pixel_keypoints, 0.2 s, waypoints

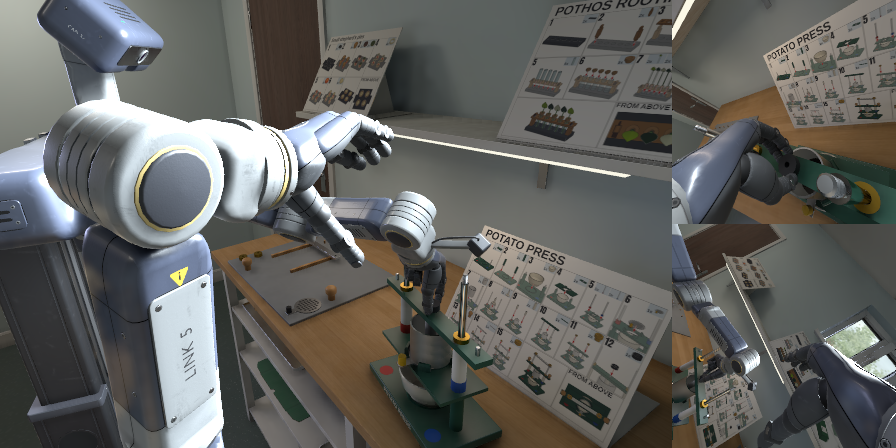R 22 -21 420, 61 48 63, 10 -84 53, 96, tips 15 -12 123, 21 106 124, 4 106 125, -13 107 122, -28 104 102. L 179 148 791, 5 93 37, -41 36 -84, 22, tips 15 -29 124, 25 -67 125, 6 -65 124, -10 -40 60, -21 -41 54. Base. Camera 675, -6 -93 -37

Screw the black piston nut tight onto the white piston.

R438358504517543503526403503 L596531503589621514597612491t501482495i498510498m500507498r500499497l500499498
